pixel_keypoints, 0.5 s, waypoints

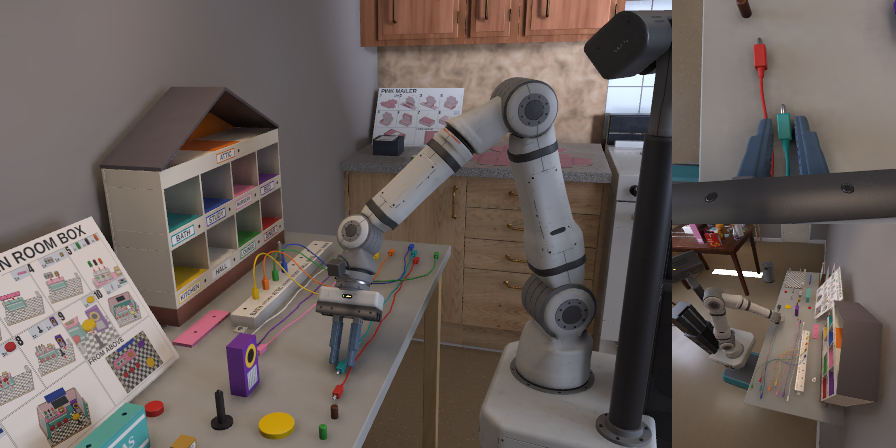R 11 236 1033, -15 95 -26, -94 -6 32, 19. Base. Camera 562, -3 -95 -31

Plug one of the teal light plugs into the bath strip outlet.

R515601501511702504500700498 B500500500
